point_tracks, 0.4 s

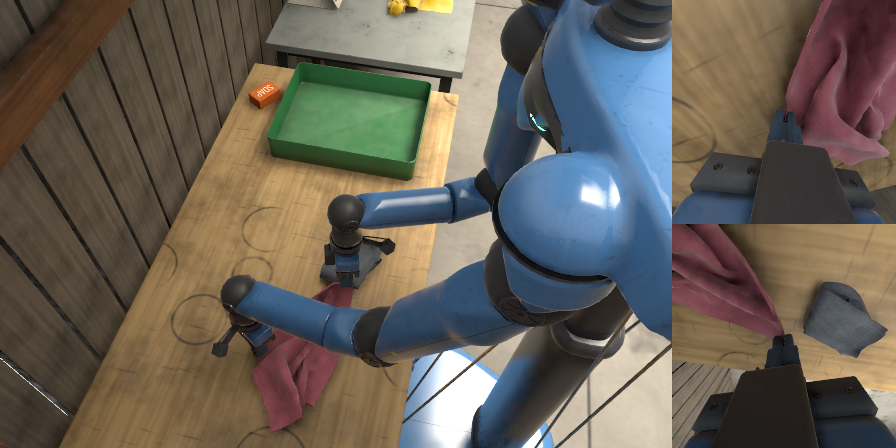R 22 127 1295, 1 66 75, -7 -75 66, 4. L -172 278 1290, 6 64 77, 68 53 -50, 4. Base. Camera 1222, 0 -59 -81
0: (345.2, 245.6, 1.204)
1: (345.4, 283.6, 1.287)
2: (344.5, 275.0, 1.302)
10: (248.6, 320.0, 1.198)
11: (261.5, 350.5, 1.284)
12: (255.0, 343.7, 1.296)
base: (0.000, 0.000, 0.000)

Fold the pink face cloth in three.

0: (339.1, 242.9, 1.182)
1: (337.8, 279.3, 1.269)
2: (335.6, 269.5, 1.284)
10: (248.7, 320.6, 1.171)
11: (257.9, 349.3, 1.262)
12: (251.8, 343.5, 1.270)
